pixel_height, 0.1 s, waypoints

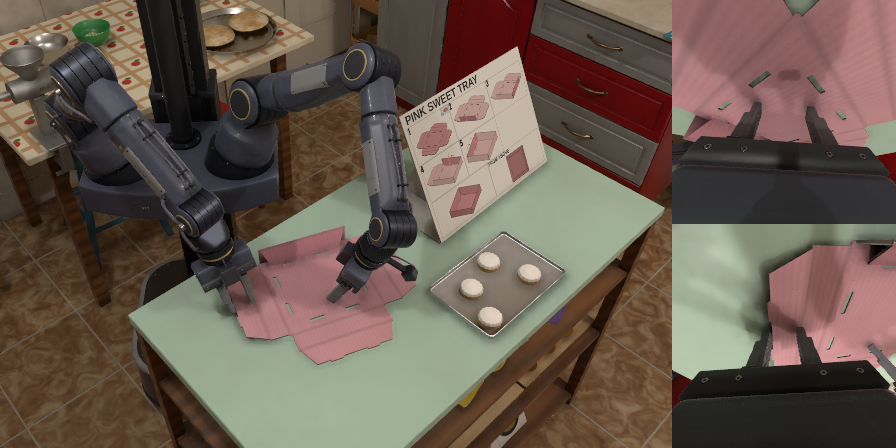R -184 1043 863, 26 96 -13, 86 -17 48, 33. L 14 1046 909, -42 89 18, -38 0 -93, 60. Base. Camera 1064, 0 69 72, 100 -1 0

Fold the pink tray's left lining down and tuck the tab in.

R243298024501513499499 L338286011500500500501 B500500500
